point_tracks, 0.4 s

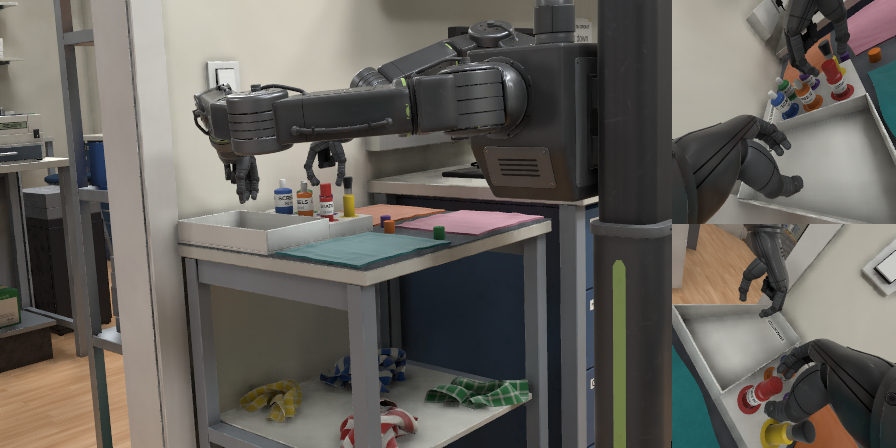R -18 -87 1731, 3 99 16, -92 -4 40, 37, tips 12 14 105, 20 64 105, 6 64 105, -9 33 55, -18 33 49. L -173 -55 1679, 5 99 15, -20 16 -97, 35, tips 13 -15 104, 20 -63 105, 5 -63 105, -8 -34 55, -18 -33 50. Base. Camera 1095, -5 -99 -15
0: (324.1, 118.9, 1.712)
1: (338.9, 179.7, 1.720)
2: (312.8, 179.0, 1.743)
3: (0.012, 0.014, 0.105)
4: (0.020, 0.064, 0.105)
5: (0.006, 0.064, 0.105)
6: (-0.009, 0.033, 0.055)
7: (-0.018, 0.033, 0.049)
10: (241.4, 132.6, 1.660)
11: (241.1, 196.7, 1.652)
12: (249.7, 193.0, 1.705)
13: (0.013, -0.015, 0.104)
14: (0.020, -0.063, 0.105)
15: (0.005, -0.063, 0.105)
16: (-0.008, -0.034, 0.055)
17: (-0.018, -0.033, 0.050)
base: (0.000, 0.000, 0.000)

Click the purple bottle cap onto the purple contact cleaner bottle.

0: (337.6, 99.3, 1.724)
1: (352.4, 159.8, 1.732)
2: (326.0, 159.4, 1.756)
4: (0.020, 0.065, 0.106)
6: (-0.009, 0.034, 0.054)
15: (0.005, -0.064, 0.105)
16: (-0.009, -0.034, 0.056)
17: (-0.017, -0.033, 0.049)
